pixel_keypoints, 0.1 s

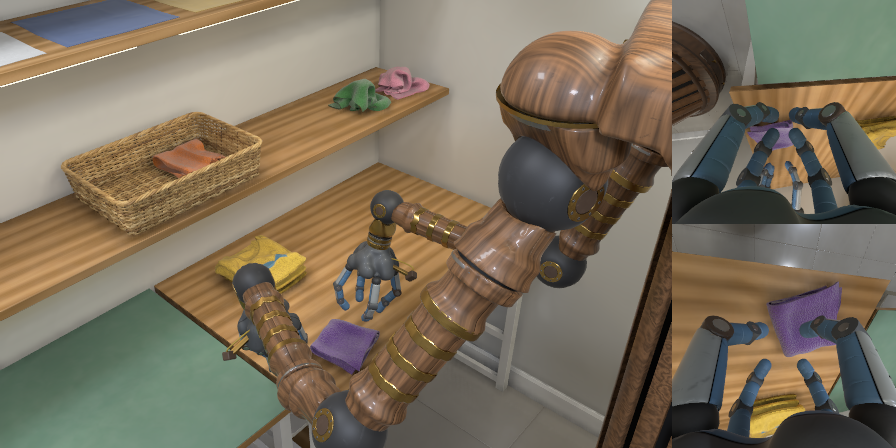R 70 210 1674, -19 89 42, -97 -11 -21, 67, tips 0 -43 179, 44 0 179, 0 43 179, -43 0 178. L -131 291 1482, 10 62 78, -99 10 5, 28, tips 0 24 179, 24 0 179, 0 -24 179, -24 0 179. Base. Camera 1196, -3 -83 -55

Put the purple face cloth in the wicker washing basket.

R534561503543623500508618503i500500499m500501500r500500500 L434651498432690499455688498t500500500i500500500m500500499r500500500
